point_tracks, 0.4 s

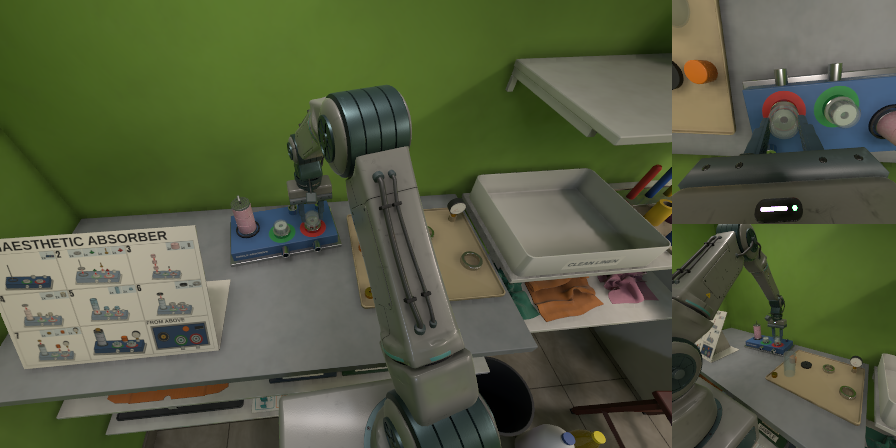R -68 -23 875, 0 68 73, -97 17 -15, 39. Base. Camera 723, 0 -68 -73
0: (308.0, 181.7, 0.787)
1: (321.1, 213.1, 0.879)
2: (300.6, 216.6, 0.870)
base: (0.000, 0.000, 0.000)

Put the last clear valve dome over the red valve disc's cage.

0: (308.1, 184.6, 0.794)
1: (314.4, 216.5, 0.884)
2: (307.5, 217.7, 0.880)
